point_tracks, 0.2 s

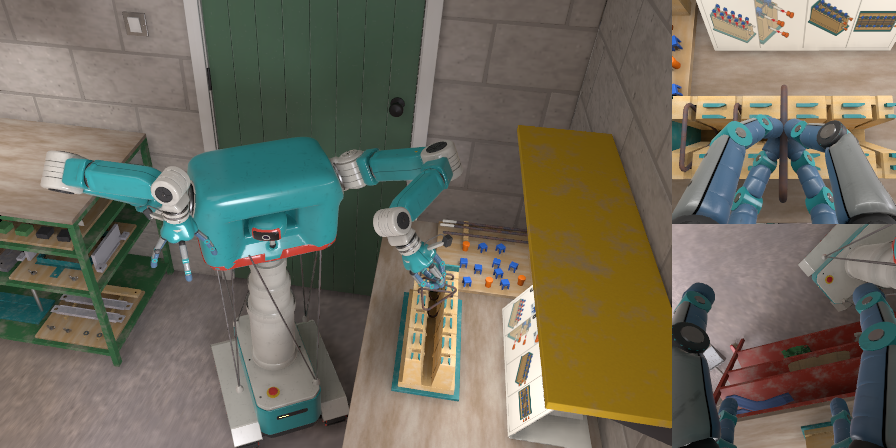R -372 82 1492, -1 78 62, 95 -19 26, 126, tips 0 -73 123, 72 0 123, 0 72 123, -72 0 123. L 254 146 1521, 57 71 42, 44 17 -88, 3, tips 0 10 124, 10 0 124, 0 -7 123, -7 0 123. Base. Camera 1287, 1 -78 -62
0: (176.1, 217.8, 1.417)
1: (152.9, 262.5, 1.472)
2: (213.1, 250.2, 1.511)
3: (0.000, -0.073, 0.123)
4: (0.072, 0.000, 0.123)
5: (0.000, 0.072, 0.123)
6: (-0.072, 0.000, 0.123)
10: (411.8, 248.3, 1.470)
11: (439.3, 282.5, 1.510)
12: (433.8, 280.1, 1.531)
13: (0.000, 0.010, 0.124)
14: (0.010, 0.000, 0.124)
15: (0.000, -0.007, 0.123)
16: (-0.007, 0.000, 0.123)
base: (0.000, 0.000, 0.000)

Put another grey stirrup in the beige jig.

0: (176.1, 217.7, 1.417)
1: (152.9, 262.5, 1.473)
2: (213.1, 250.1, 1.511)
10: (411.3, 250.5, 1.474)
11: (438.5, 284.3, 1.516)
12: (433.7, 282.2, 1.534)
13: (0.000, 0.004, 0.121)
14: (0.002, 0.002, 0.119)
15: (0.002, -0.003, 0.122)
16: (-0.003, 0.002, 0.122)
